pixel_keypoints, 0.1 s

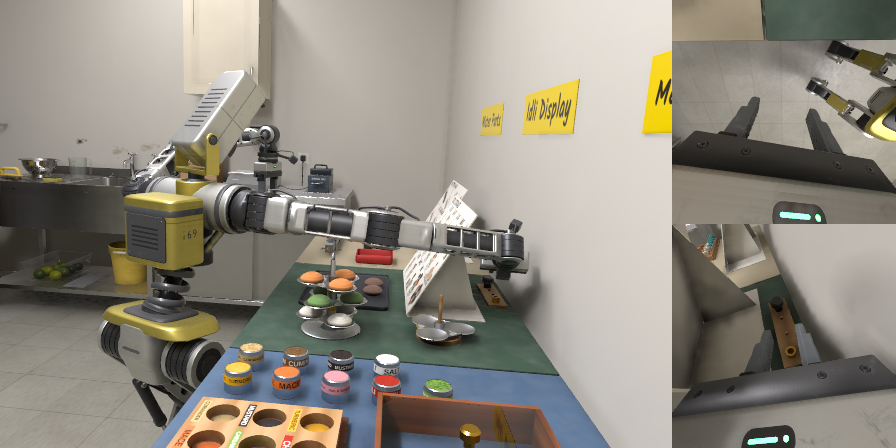R 433 120 1349, 20 31 93, 97 8 -23, 32. L -225 -83 1683, -4 98 17, -34 15 -93, 66. Base. Camera 441, 4 -98 -17

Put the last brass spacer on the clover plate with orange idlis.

R665567502651581502671584502 L432407500425463500437459500 B500500500
